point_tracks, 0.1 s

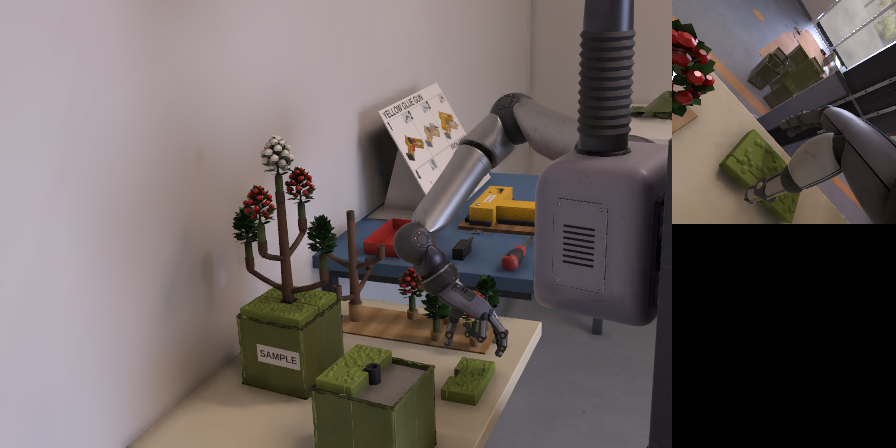R 232 203 1407, 5 95 31, 90 9 -42, 76, tips 13 -5 105, 20 83 106, 6 83 105, -8 34 55. Base. Camera 705, -6 -95 -31
0: (472.9, 277.5, 1.371)
1: (445.7, 339.7, 1.427)
2: (501.1, 348.0, 1.387)
3: (0.013, -0.005, 0.105)
4: (0.020, 0.083, 0.106)
5: (0.006, 0.083, 0.105)
6: (-0.008, 0.034, 0.055)
base: (0.000, 0.000, 0.000)

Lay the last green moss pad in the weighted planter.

0: (473.4, 280.2, 1.374)
1: (446.4, 342.0, 1.431)
2: (501.8, 350.4, 1.391)
